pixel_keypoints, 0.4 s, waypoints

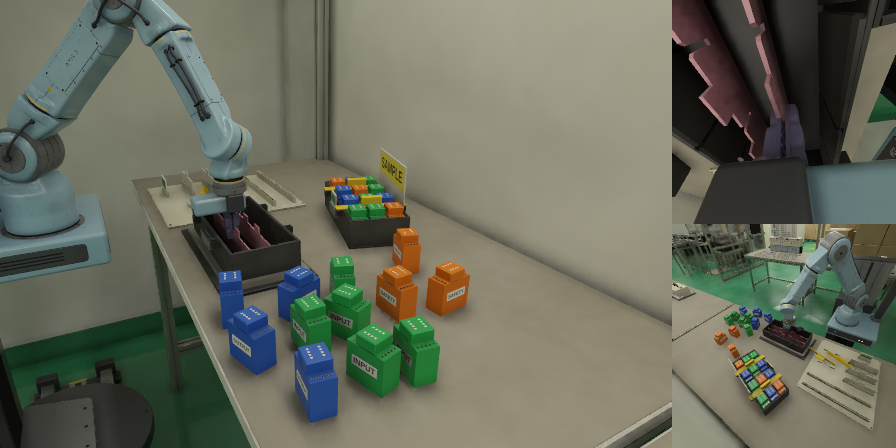R -219 17 1001, -1 93 38, -88 17 -45, 2. Base. Camera 441, 1 -93 -38

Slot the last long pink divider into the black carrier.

R393430500404509503390513498
